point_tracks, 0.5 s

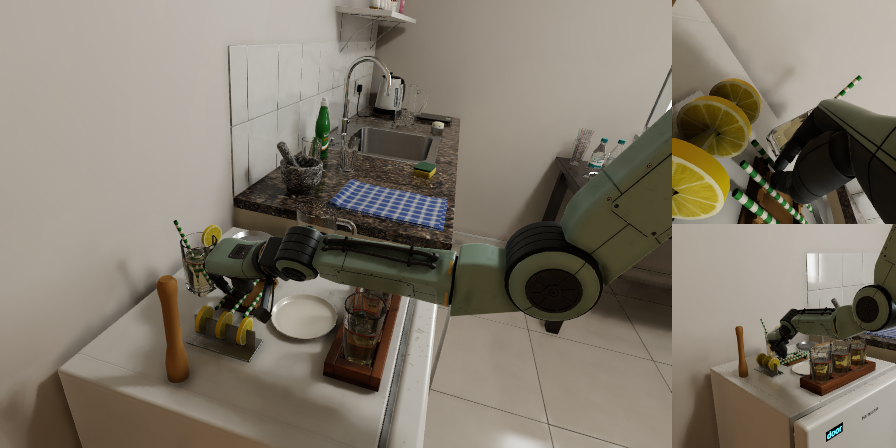R -215 132 799, -19 55 81, -89 -44 9, 0, tips 19 43 148, 22 64 150, 8 53 76, -14 50 69. Camera 527, 9 -89 -45
0: (227.8, 259.5, 0.701)
1: (233.8, 289.8, 0.798)
2: (225.3, 285.3, 0.800)
3: (0.019, 0.043, 0.148)
4: (0.022, 0.064, 0.150)
5: (0.008, 0.053, 0.076)
6: (-0.014, 0.050, 0.069)

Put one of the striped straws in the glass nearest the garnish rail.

0: (241.3, 227.1, 0.666)
1: (243.6, 269.4, 0.753)
2: (234.5, 264.8, 0.755)
3: (0.020, 0.046, 0.147)
4: (0.023, 0.061, 0.149)
5: (0.008, 0.053, 0.080)
6: (-0.014, 0.050, 0.072)
